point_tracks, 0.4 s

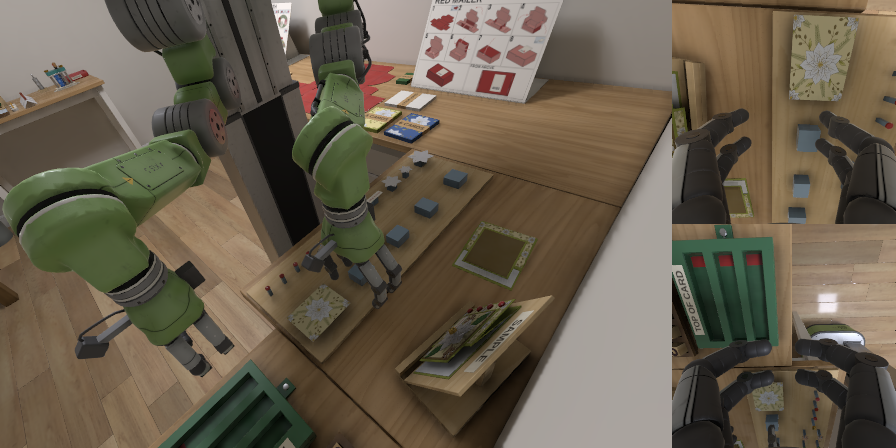R -185 173 464, 20 70 68, -70 -38 60, 22, tips 18 -19 131, 18 19 130, -18 19 131, -18 -19 130. L 43 94 546, 18 72 67, -72 -37 59, 78, tips 18 47 147, 18 -47 147, -18 -47 147, -18 47 147. Base. Camera 1312, -18 -72 -67
0: (157.8, 298.1, 0.382)
1: (213.1, 352.4, 0.452)
2: (199.5, 334.6, 0.477)
3: (0.018, -0.019, 0.131)
4: (0.018, 0.019, 0.130)
5: (-0.018, 0.019, 0.131)
6: (-0.018, -0.019, 0.130)
10: (349.1, 228.2, 0.466)
11: (339.2, 265.5, 0.575)
12: (383.4, 292.8, 0.517)
13: (0.018, 0.047, 0.147)
14: (0.018, -0.047, 0.147)
15: (-0.018, -0.047, 0.147)
16: (-0.018, 0.047, 0.147)
base: (0.000, 0.000, 0.000)

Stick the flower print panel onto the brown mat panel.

0: (157.7, 298.2, 0.382)
1: (213.0, 352.4, 0.452)
2: (199.5, 334.7, 0.477)
3: (0.018, -0.020, 0.131)
5: (-0.018, 0.019, 0.130)
10: (296.0, 243.0, 0.454)
11: (296.2, 278.5, 0.563)
12: (336.1, 308.3, 0.504)
14: (0.018, -0.048, 0.147)
15: (-0.018, -0.048, 0.147)
